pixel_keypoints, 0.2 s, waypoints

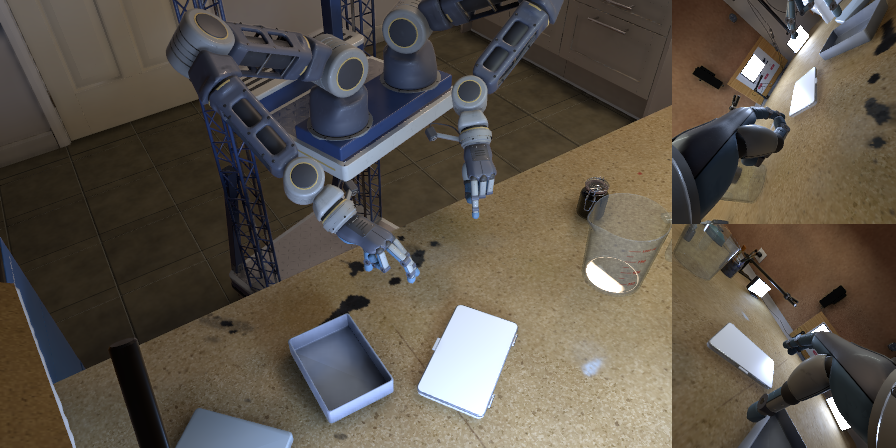R 94 81 1033, 36 82 44, 70 7 -71, 81, tips 13 -11 103, 20 89 104, 5 89 105, -8 34 55. L 282 -44 1201, 9 88 46, -4 -46 89, 0, tips 27 -66 79, 24 -92 102, 4 -34 54, -8 -32 49. Camera 909, -8 -74 -67

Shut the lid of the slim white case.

done
